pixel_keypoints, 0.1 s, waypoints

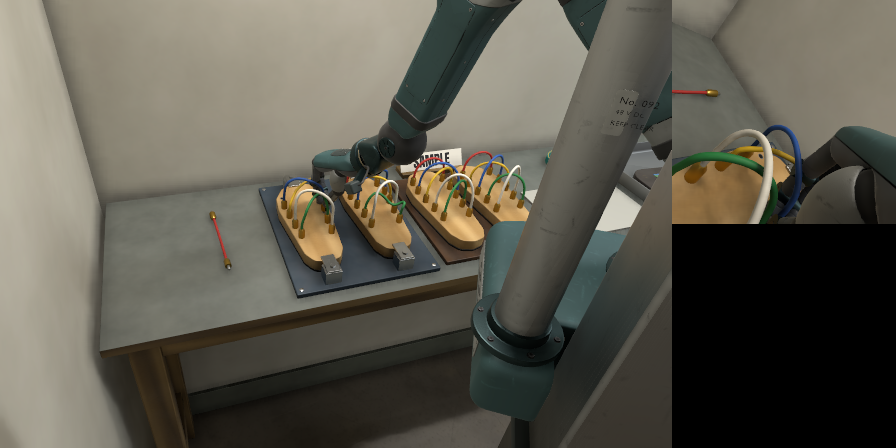R -21 -47 960, -17 69 70, -68 -59 42, 0, tips 16 41 124, 21 53 124, 4 51 123. Base. Camera 612, 6 -79 -61

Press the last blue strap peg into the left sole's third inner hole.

R489380512492465502485458504t500504500i499495498m500500500 B500500500
